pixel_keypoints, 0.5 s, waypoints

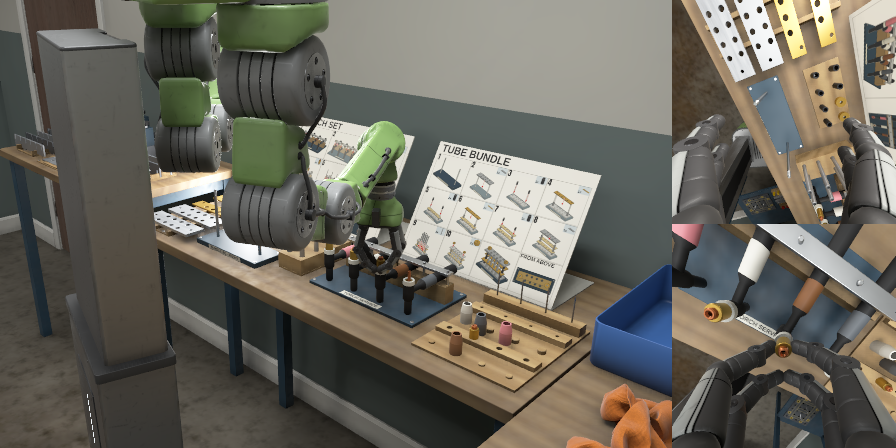R 89 84 1400, 1 94 35, 97 7 -22, 13, tips 19 -14 146, 18 14 146, -18 6 143, -18 -7 143. L -255 -158 1716, 0 93 36, 92 -14 37, 126, tips 18 74 147, 18 -74 147, -18 -74 147, -18 74 147. Base. Camera 1529, 0 -93 -35

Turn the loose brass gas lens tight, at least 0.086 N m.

R536473510534552514536557506t500504498i500494498m500503501r500497501 L396334500 B500500500
